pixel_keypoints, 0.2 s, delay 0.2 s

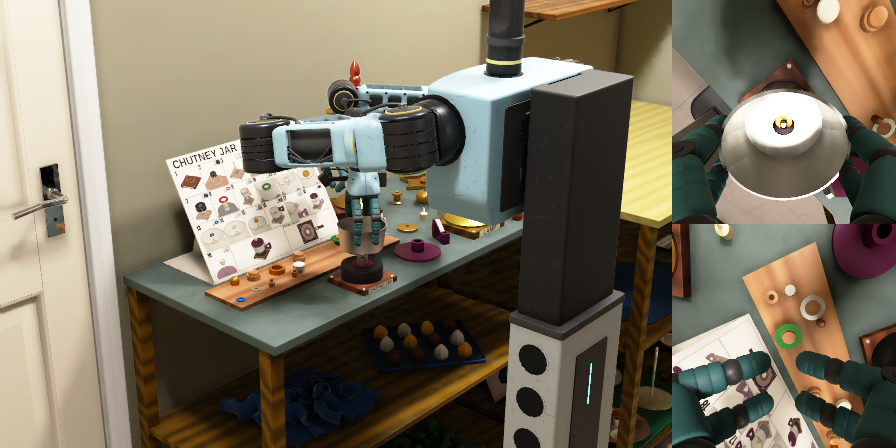R 16 -72 2274, 0 93 36, 41 33 -85, 17, tips 19 -17 109, 19 16 109, -19 16 109, -19 -16 109. L 54 10 2088, 0 93 37, -15 -36 92, 91, tips 19 54 132, 19 -53 132, -19 -53 132, -19 54 132. Base. Camera 887, -1 -93 -36

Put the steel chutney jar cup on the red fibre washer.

R506375500504449499508454501t500501499i500500500m500500500r500500500 L525433501522500498530527505t500487502i500522501m500521501r500478502
